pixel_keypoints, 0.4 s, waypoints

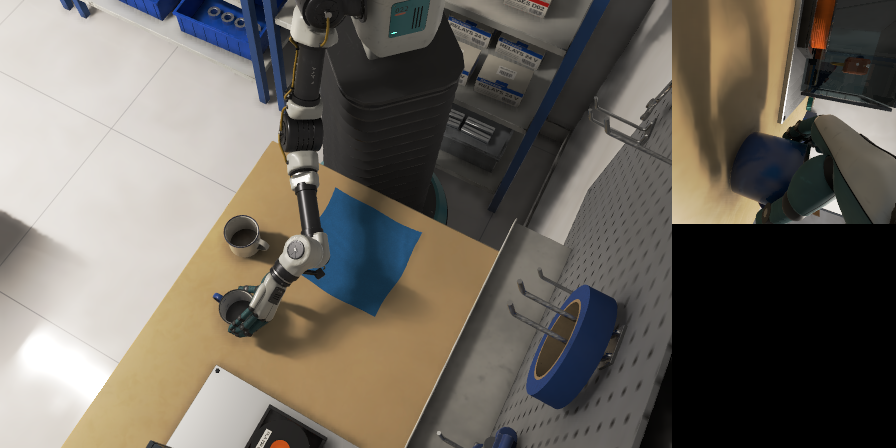R -227 208 1538, -82 22 53, -1 92 -40, 91, tips 15 -6 124, 21 99 126, 4 100 125, -12 100 122, -28 100 105. Camera 1543, 0 -40 -92

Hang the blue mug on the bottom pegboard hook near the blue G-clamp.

R443615500406602496403652504t500522501i500487501m500491500r500490500l501492504
